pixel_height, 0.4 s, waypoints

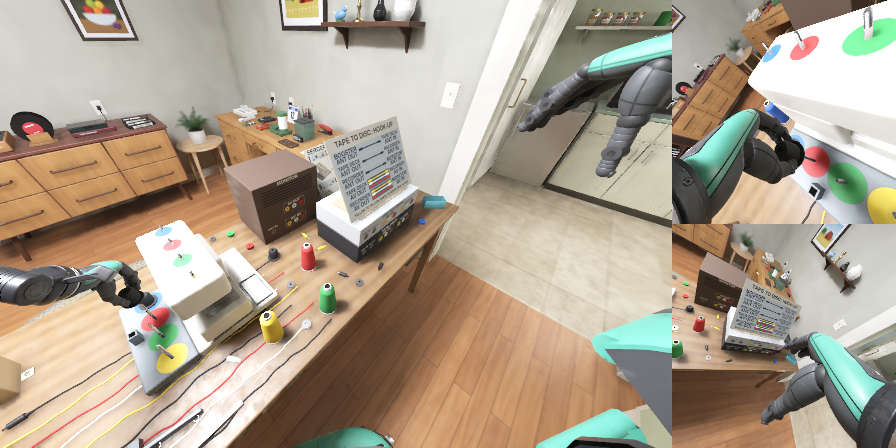R 312 110 304, -3 99 14, -27 -14 95, 96, tips 15 -12 123, 21 106 124, 4 106 125, -13 107 122, -28 104 102. L -506 498 308, 0 100 1, 23 1 -97, 26, tips 15 -25 125, 23 -65 125, 6 -67 125, -10 -43 56, -22 -41 51. Base. Head -15 38. Camera 656, 1 65 76, 100 -1 0

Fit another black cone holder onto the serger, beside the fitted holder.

R562142544499500500500 L132295144500500500486t500482495i499507498m500511496r500500500l501501501 B500500500
